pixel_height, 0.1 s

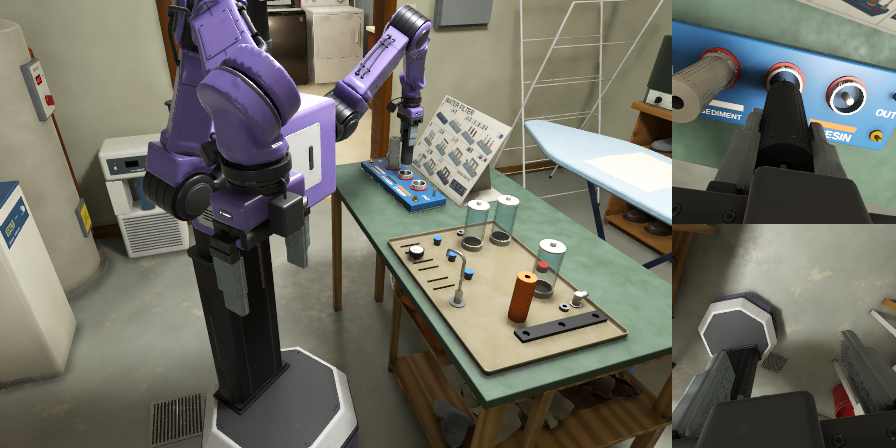R -81 320 413, 0 100 0, -58 0 -82, 94. L 251 556 1500, 0 100 0, 39 0 -92, 39. Base. Camera 736, 0 51 86, 100 1 0

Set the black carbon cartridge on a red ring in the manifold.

R268276416 L406145158500500500490 B500500500
